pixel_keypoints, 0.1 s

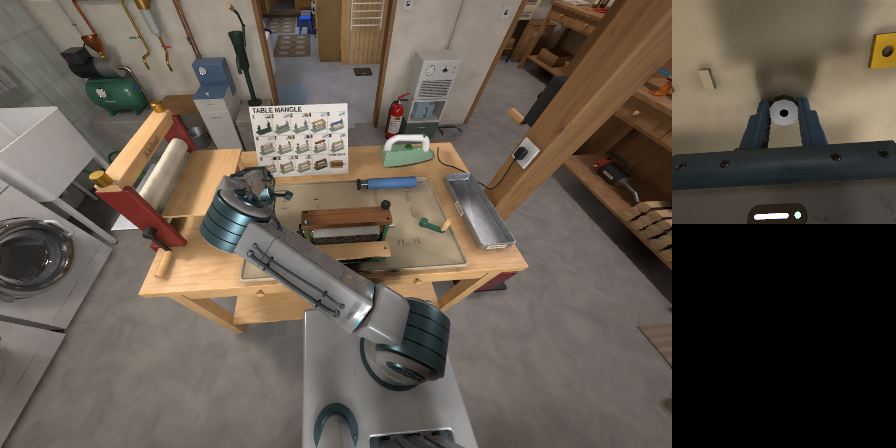R -252 -16 898, -1 59 81, 8 81 -58, 27. Base. Camera 741, 0 -59 -81

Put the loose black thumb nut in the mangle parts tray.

R429463503437485507436502499
